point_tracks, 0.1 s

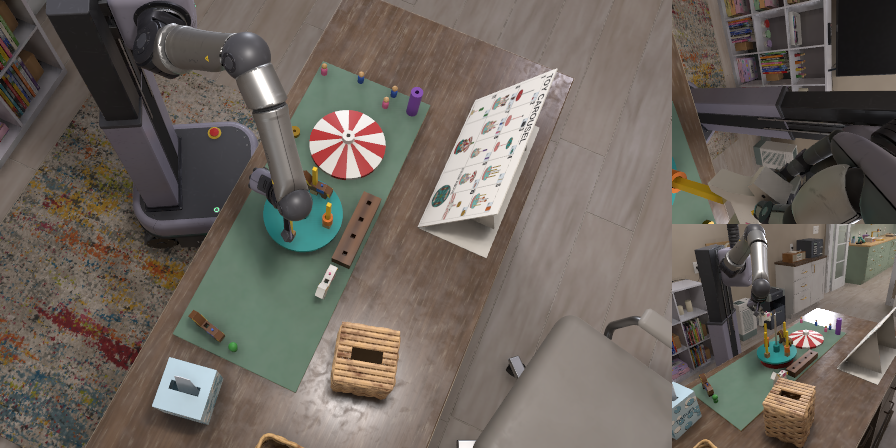R -146 -95 1544, 17 -19 97, -93 -34 10, 8, tips 13 24 104, 13 51 105, 6 38 52, -8 36 47. Base. Camera 1671, 4 -35 -93
0: (254.6, 188.0, 1.428)
1: (275.5, 182.6, 1.543)
2: (264.0, 178.4, 1.545)
3: (0.013, 0.024, 0.104)
4: (0.013, 0.051, 0.105)
5: (0.006, 0.038, 0.052)
6: (-0.008, 0.036, 0.047)
base: (0.000, 0.000, 0.000)

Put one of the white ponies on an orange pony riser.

0: (251.8, 186.2, 1.444)
1: (273.2, 181.4, 1.558)
2: (265.3, 177.8, 1.560)
3: (0.014, 0.038, 0.100)
4: (0.015, 0.038, 0.100)
6: (-0.008, 0.035, 0.047)
